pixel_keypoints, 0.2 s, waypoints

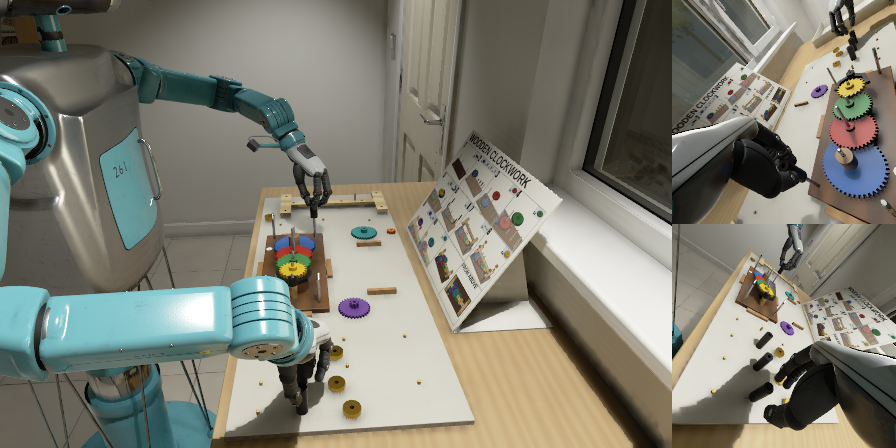R -43 223 641, 2 89 45, 44 -41 80, 34, tips 15 21 124, 24 70 126, 6 70 125. L -56 -53 1094, 6 91 42, -80 -21 56, 8, tips 15 -34 124, 24 -56 126, 5 -58 124. Base. Camera 564, -1 -89 -45

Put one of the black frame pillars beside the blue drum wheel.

R465633500460752505477719495t501505499i500498500m500498500 L472397502473467500479469504t504483494i497512495m500507496 B500500500
